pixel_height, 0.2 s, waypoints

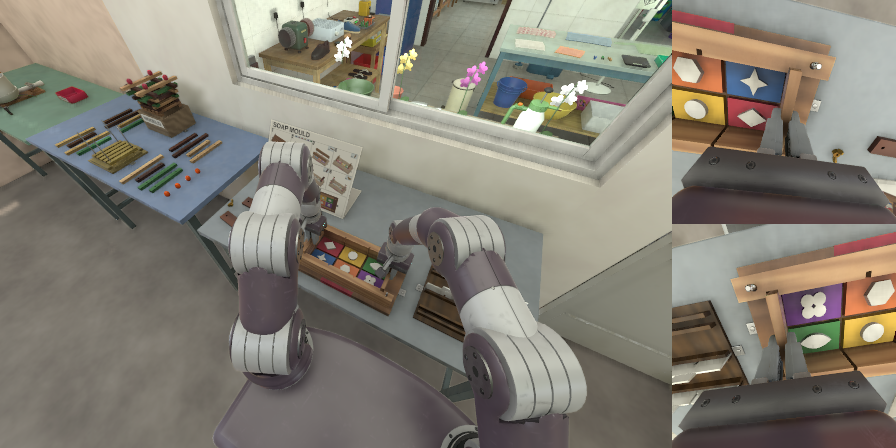R 175 759 395, 0 100 0, -88 0 47, 11. L -82 759 533, 0 100 -1, -88 1 48, 11. Base. Camera 836, 0 78 62, 100 0 0

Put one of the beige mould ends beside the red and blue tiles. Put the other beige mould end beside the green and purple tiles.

R388274064500500500489 L313240063500500500489 B500500500
